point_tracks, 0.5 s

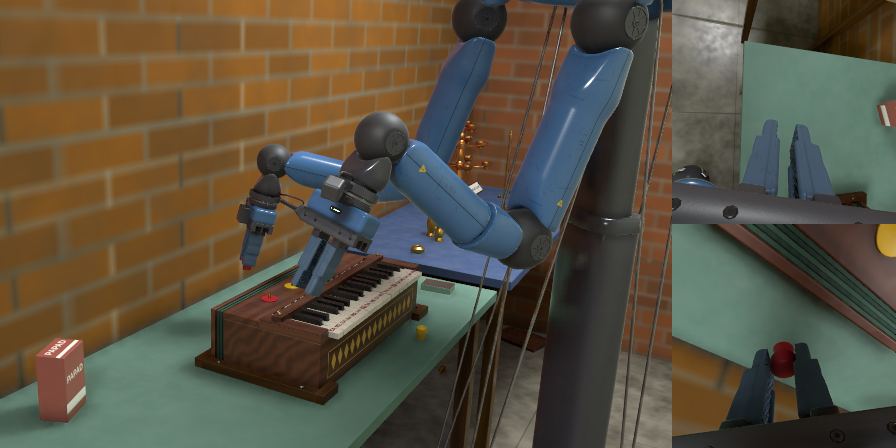R -194 75 1635, -27 94 19, 30 27 -91, 22. L -38 82 1025, -45 89 3, -77 -41 48, 15. Base. Camera 677, 4 -96 -27
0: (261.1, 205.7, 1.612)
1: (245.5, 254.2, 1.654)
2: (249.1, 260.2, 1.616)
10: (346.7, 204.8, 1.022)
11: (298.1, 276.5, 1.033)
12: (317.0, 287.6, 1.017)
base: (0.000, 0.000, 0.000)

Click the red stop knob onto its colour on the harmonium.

0: (278.8, 209.2, 1.502)
1: (263.0, 263.2, 1.532)
2: (265.7, 266.2, 1.515)
10: (346.8, 204.8, 1.022)
11: (298.2, 276.5, 1.034)
12: (317.0, 287.6, 1.017)
